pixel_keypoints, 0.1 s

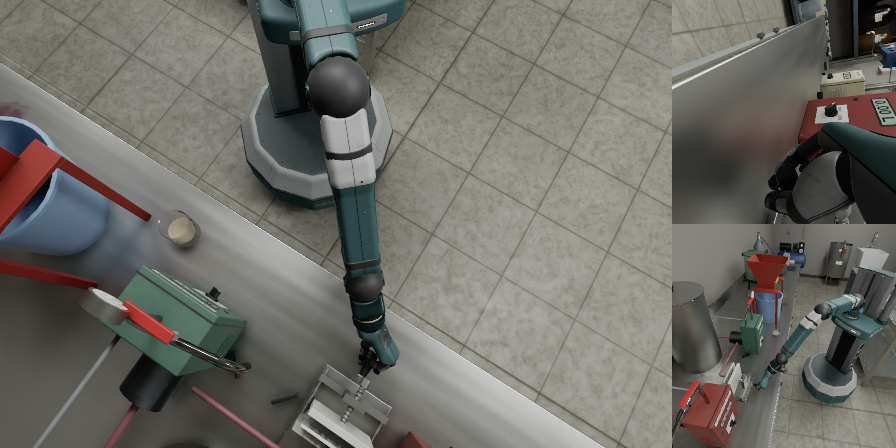R 67 309 942, -38 65 66, 75 63 -19, 0, tips 15 38 124, 22 53 123, 6 37 68. Camera 1637, 0 -26 -97

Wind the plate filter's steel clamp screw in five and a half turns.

R570685487542718489549728488t500500500i500500500m501500503
